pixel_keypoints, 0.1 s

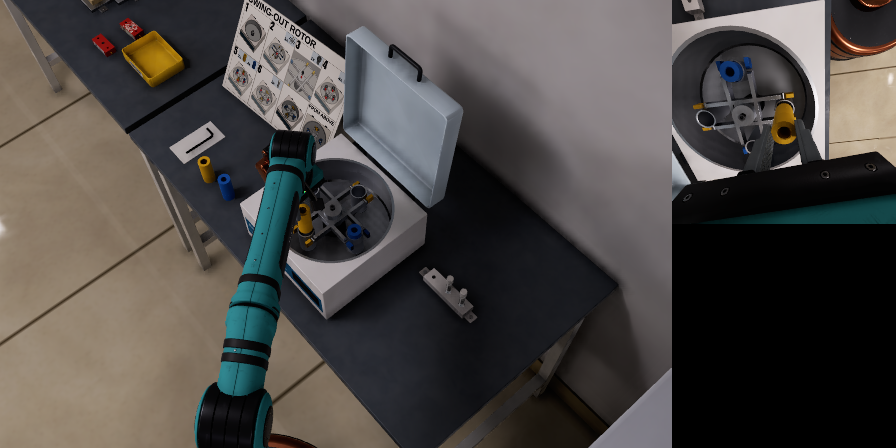R -75 -32 1750, 6 51 86, -70 63 -33, 30. Base. Camera 1709, -5 -51 -86

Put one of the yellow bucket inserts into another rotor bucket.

R462440508473475506460492508 B500500500
